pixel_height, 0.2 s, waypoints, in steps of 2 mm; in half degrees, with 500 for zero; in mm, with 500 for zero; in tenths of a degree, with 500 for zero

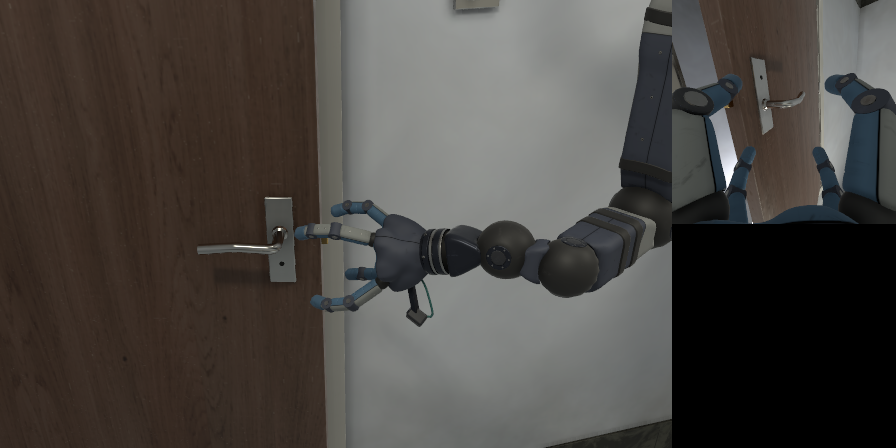R -15 459 797, -86 27 44, -47 -75 -47, 124, tips 0 -70 147, 69 0 147, 0 70 147, -69 0 147. Base. Camera 1489, -1 46 89, 100 2 0

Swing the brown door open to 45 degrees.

R352247513508493498514t500493500i508500500m500507500r492500500 B500500500
